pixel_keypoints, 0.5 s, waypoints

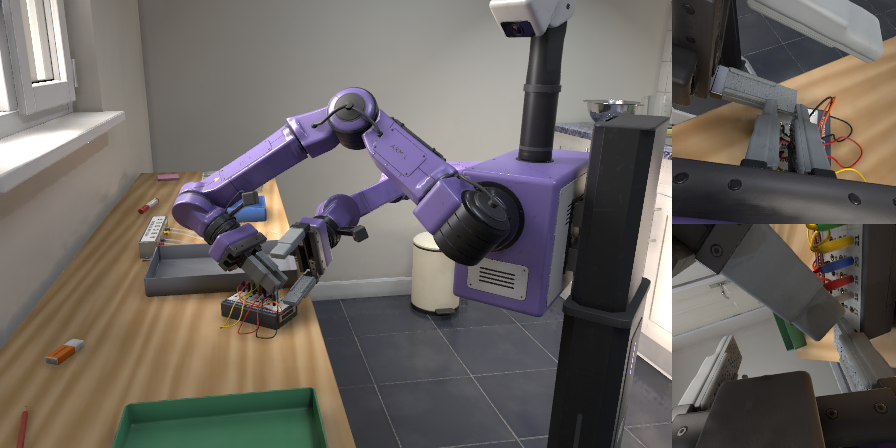R -85 91 988, -43 52 -74, 16 85 50, 90. L -109 105 1022, 73 66 -20, -46 25 -85, 15. Camera 459, 0 -96 -29

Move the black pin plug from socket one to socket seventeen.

R479530501441550501457626505 L388507483430578482440568483
